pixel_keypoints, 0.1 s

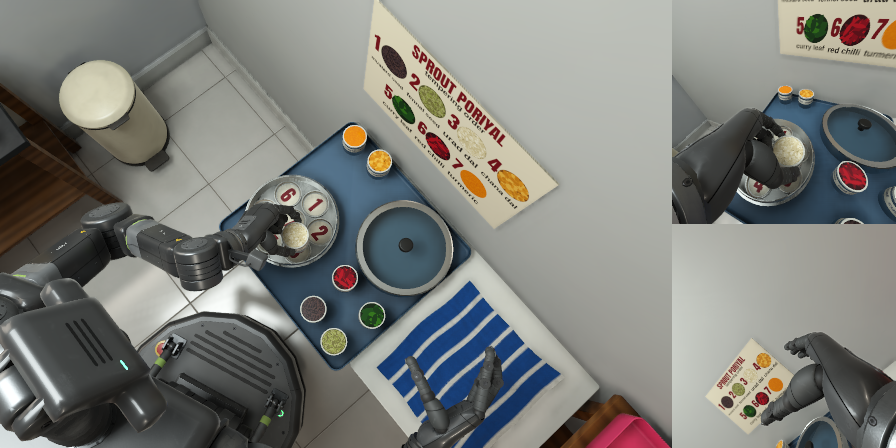R 173 206 738, -13 -99 9, 97 -15 -20, 96, tips 15 -12 123, 21 106 124, 4 106 125, -13 107 122, -28 104 102. L -84 21 960, 55 29 79, -19 96 -22, 30, tips 15 -16 125, 15 -77 126, 6 -45 63, -10 -43 56, -22 -42 51. Camera 1064, 1 -23 -97

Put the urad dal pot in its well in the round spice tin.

R625824500 L414496503453536504457510501t502478496i502521496m500500500r500500500l501501500
